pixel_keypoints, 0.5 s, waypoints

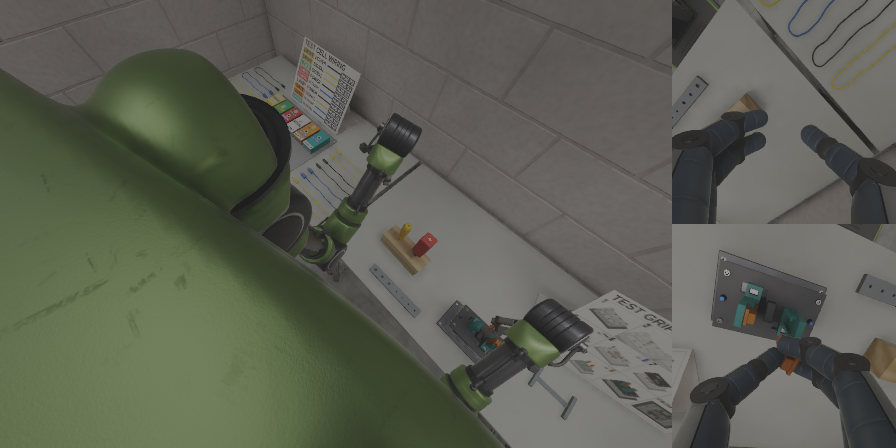R 471 302 636, -7 34 94, -89 -44 9, 0, tips 0 -9 145, 12 3 144, -12 13 147. L 152 -161 729, 1 43 90, 15 -89 43, 29, tips 0 24 145, 12 -22 146, -12 -23 147. Base. Camera 888, 0 -43 -90

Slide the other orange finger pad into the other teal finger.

R698666507663660505656656504t500507497i500499500m500489496 L553384501546414504545436498t500501499i500500500m500500499 B501500500
